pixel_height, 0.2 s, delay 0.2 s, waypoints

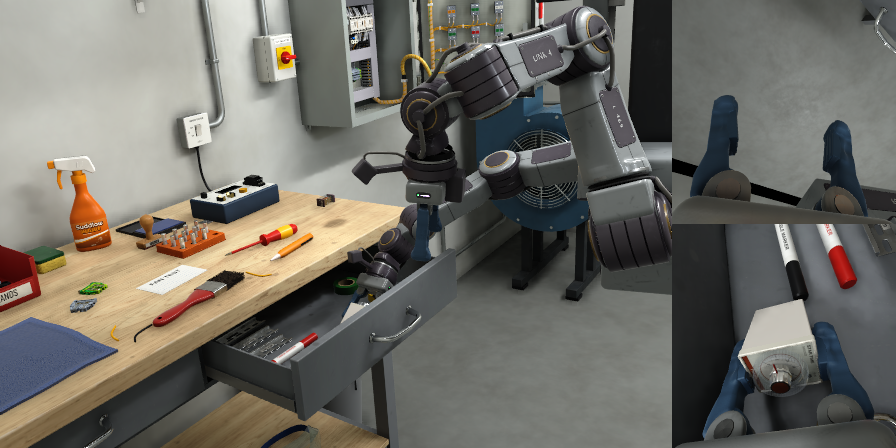R -10 626 1200, -51 61 -61, -76 0 64, 46. L 93 316 821, -6 99 12, 31 -9 95, 72. Base. Camera 666, -3 33 94, 100 9 0

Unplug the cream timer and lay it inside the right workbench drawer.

R364323019501500499514 L426236349 B500500500
